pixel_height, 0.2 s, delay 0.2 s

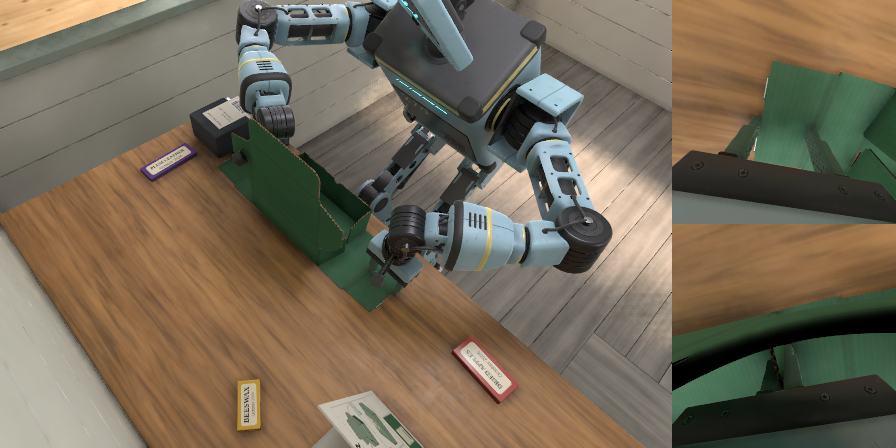R -98 924 772, -8 99 -8, -68 0 73, 2. L 172 924 530, -5 100 5, -70 -7 71, 62. Base. Camera 939, 6 81 59, 100 -7 0

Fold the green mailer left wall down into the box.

R270194000502499497498 L380278015502501502498 B500500500
